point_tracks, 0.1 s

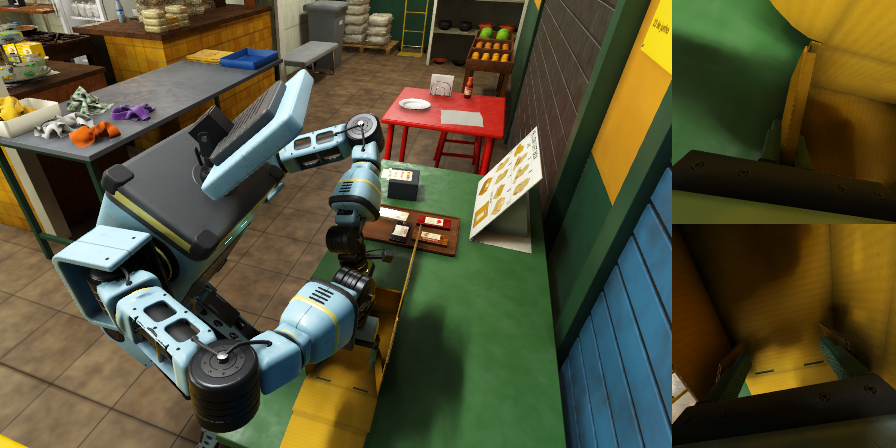R 30 299 918, -2 83 56, 96 17 -23, 95. L 93 208 1078, 34 82 46, -30 56 -77, 9. Base. Camera 810, 1 -82 -57
0: (350.1, 318.7, 0.851)
1: (323.8, 349.6, 0.931)
2: (373.2, 362.2, 0.905)
10: (355.5, 266.7, 1.022)
11: (368.8, 305.5, 1.066)
12: (371.3, 297.6, 1.089)
base: (0.000, 0.000, 0.000)

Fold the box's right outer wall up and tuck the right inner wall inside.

0: (351.5, 315.9, 0.857)
1: (322.6, 346.1, 0.939)
2: (377.1, 359.9, 0.910)
10: (355.1, 268.1, 1.020)
11: (369.4, 304.8, 1.070)
12: (371.2, 298.8, 1.087)
